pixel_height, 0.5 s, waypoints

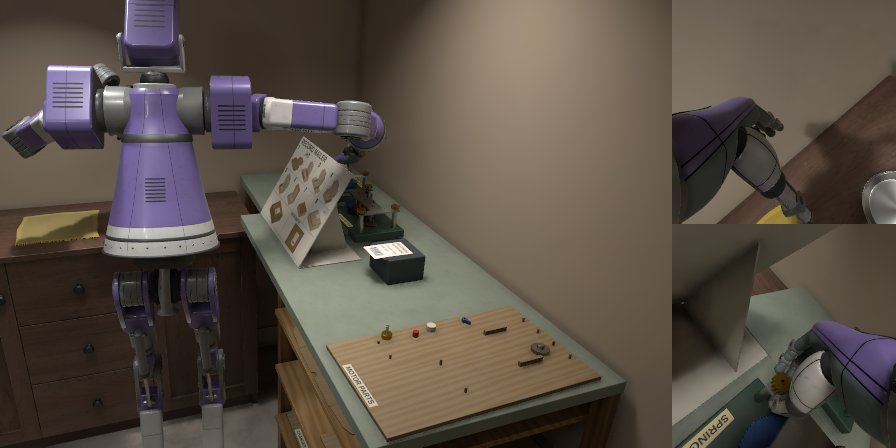R 33 616 1753, 1 100 0, -68 1 73, 28, tips 14 25 125, 24 68 126, 6 68 125, -10 42 57. L -704 480 1836, 0 100 0, 19 0 -98, 96, tips 15 12 123, 21 -106 124, 4 -106 125, -13 -107 122. Base. Camera 725, 2 39 92, 100 -4 0

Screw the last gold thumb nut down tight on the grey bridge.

R337186108499393501499t500502500i500500500m500500500r500498508 L121131245 B500500500
